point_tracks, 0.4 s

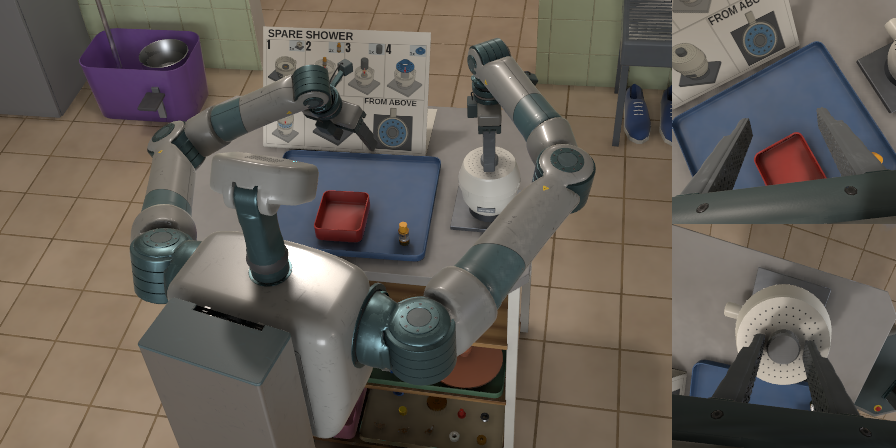R 334 -145 2069, 11 71 69, -9 70 -70, 47. L 42 -189 2105, 35 32 88, 84 31 -45, 78. Base. Camera 1537, -11 -71 -70
0: (488.0, 113.0, 1.985)
1: (487.7, 146.7, 2.092)
2: (488.3, 166.7, 2.045)
10: (335.1, 115.0, 1.999)
11: (372.9, 143.9, 2.083)
12: (335.4, 131.9, 2.127)
base: (0.000, 0.000, 0.000)

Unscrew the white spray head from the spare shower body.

0: (488.3, 113.0, 1.985)
1: (500.8, 150.8, 2.077)
2: (475.1, 162.2, 2.060)
10: (335.1, 115.0, 1.999)
11: (372.9, 144.0, 2.083)
12: (335.5, 131.9, 2.127)
